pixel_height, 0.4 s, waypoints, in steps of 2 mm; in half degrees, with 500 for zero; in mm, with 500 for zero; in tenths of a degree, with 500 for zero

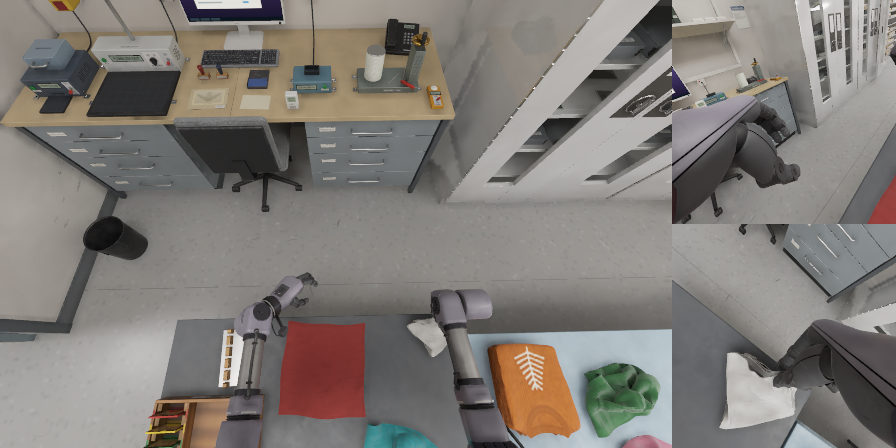R 330 904 76, 4 86 -51, -9 51 86, 0, tips 14 37 126, 21 52 126, 5 53 127, -12 42 59, -27 39 53. L -89 887 151, 47 88 10, -39 30 -87, 43, tips 15 -18 124, 23 -76 125, 5 -76 125, -11 -40 66, -27 -37 59. Base. Camera 1777, 0 91 41, 100 0 0

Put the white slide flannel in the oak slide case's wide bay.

R439321451516496503501t504530489i499487495m500487493r500501499l500501498 L308291445500500500501t500500500i500500500m500500500r500500500l500500500 B500500500
